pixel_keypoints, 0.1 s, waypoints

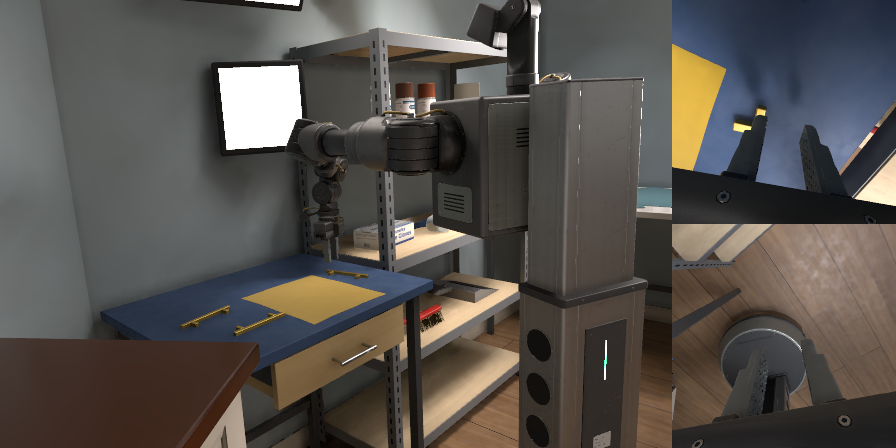R 470 -16 1553, 6 98 19, 92 -13 36, 32. L -15 105 1597, 6 98 19, 53 -19 83, 32. Base. Camera 1234, -6 -98 -19

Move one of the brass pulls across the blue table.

R651433499644492499658489499 L497490471505544472495550472 B500500500
